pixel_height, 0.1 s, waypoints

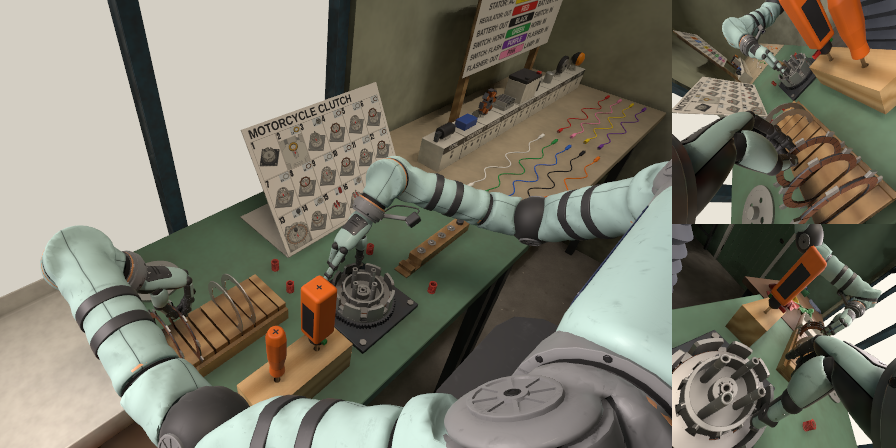R 49 617 583, -12 99 -12, -71 -17 -69, 58, tips 13 -9 104, 13 87 105, 5 36 63. L -227 586 445, 0 100 0, -71 0 -70, 0, tips 13 -33 104, 20 -45 105, 5 -45 105. Base. Camera 709, 4 65 76, 100 -6 0

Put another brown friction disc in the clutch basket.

R342269091500500500499t500500500i500500500m500500500 L176305136t502483494i499506497m499508497 B500500500
